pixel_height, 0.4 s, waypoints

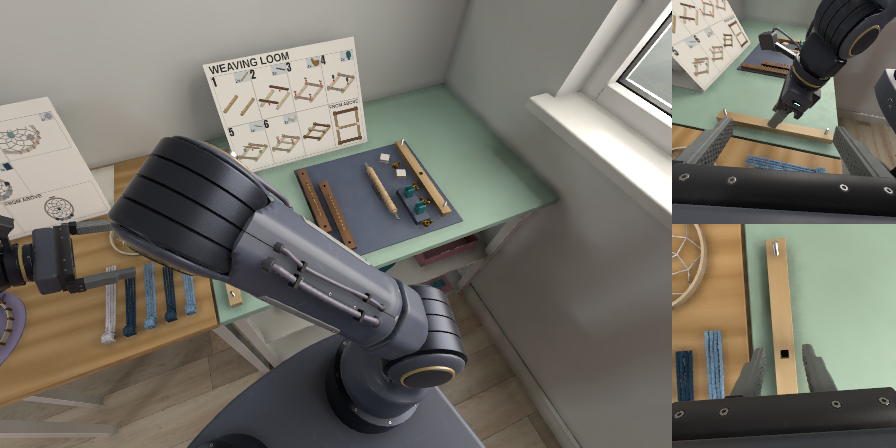R -278 651 383, -14 92 37, 93 0 37, 39. L -403 518 294, 79 41 46, 50 0 -87, 110. Base. Head -35 56. Camera 703, 0 83 56, 100 0 0

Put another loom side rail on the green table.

R236222105500502500500 L122247185500500500500 B500500500 E500500
